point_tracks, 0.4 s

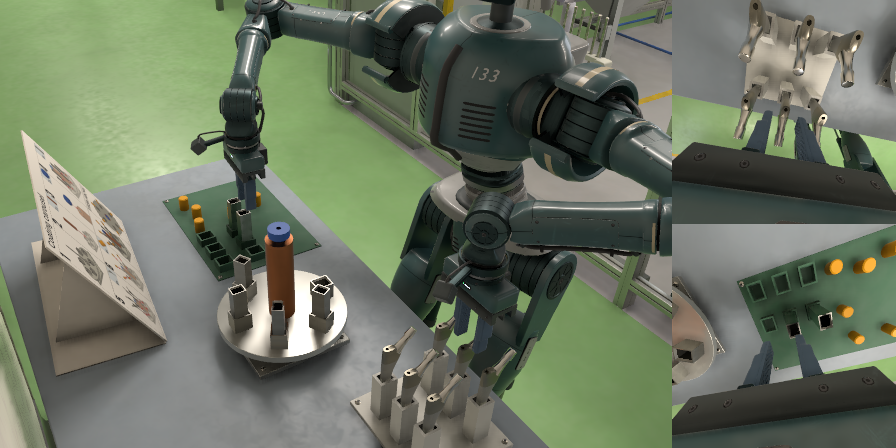R -182 -51 1410, -1 82 57, -45 -51 73, 32. L 202 167 1035, -2 82 57, -51 -49 70, 33. Base. Camera 895, 1 -82 -57
0: (241.8, 145.9, 1.341)
1: (250.6, 204.1, 1.391)
2: (241.4, 191.6, 1.429)
10: (480.3, 271.6, 0.967)
11: (458.3, 323.9, 1.053)
12: (481.2, 345.3, 1.016)
base: (0.000, 0.000, 0.000)

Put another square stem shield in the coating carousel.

0: (237.4, 150.3, 1.362)
1: (246.8, 207.3, 1.413)
2: (236.6, 195.2, 1.450)
10: (480.2, 271.6, 0.967)
11: (458.2, 323.9, 1.053)
12: (481.1, 345.2, 1.016)
